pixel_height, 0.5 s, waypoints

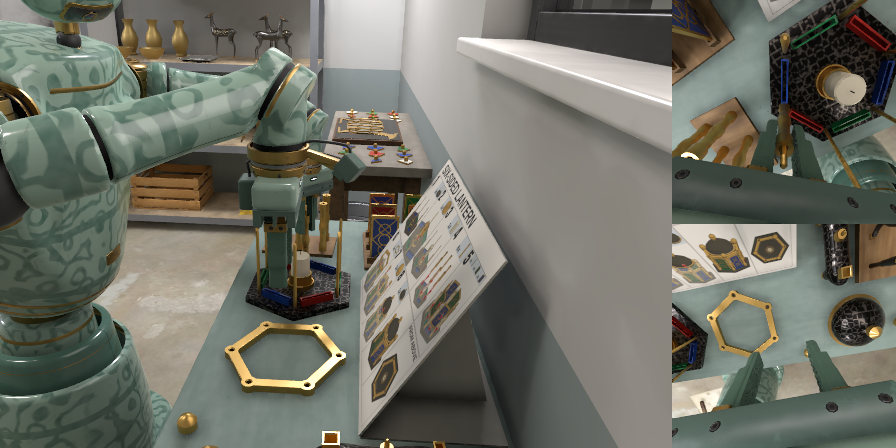R -59 294 578, 1 100 0, -1 0 -100, 52. L -51 413 992, 0 100 1, -71 1 -70, 17. Base. Camera 516, 1 38 93, 100 -3 0

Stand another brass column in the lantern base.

R281264222 L304225102500500500521 B500500500
